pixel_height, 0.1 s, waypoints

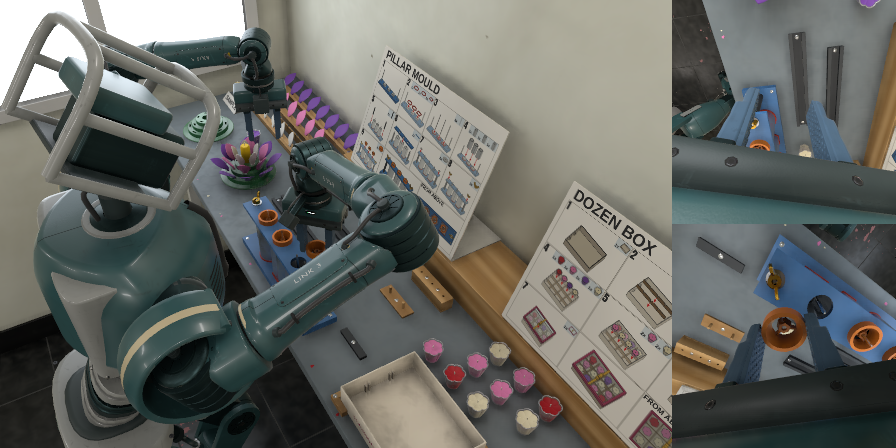R -48 809 851, 0 100 0, -96 0 28, 40. L -172 761 1173, 0 100 0, 99 0 15, 49. Base. Camera 992, -1 66 75, 100 1 0

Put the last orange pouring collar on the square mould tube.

R296240182499500500491 L263133232 B500501500
